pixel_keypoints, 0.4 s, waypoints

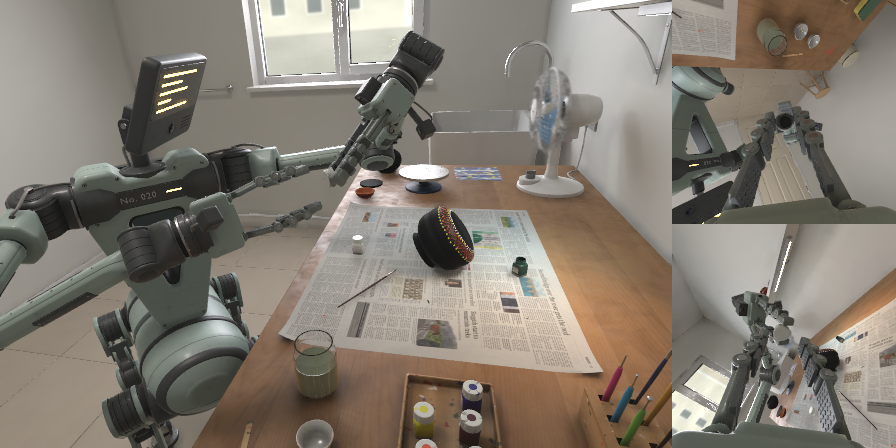R -52 -50 633, 88 -38 28, 33 92 19, 46. L 5 -81 651, -55 82 -12, 32 8 -94, 27. Camera 1283, -6 -91 -41

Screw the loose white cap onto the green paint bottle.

R409480513475412513488465511 L543333500506421504498423496
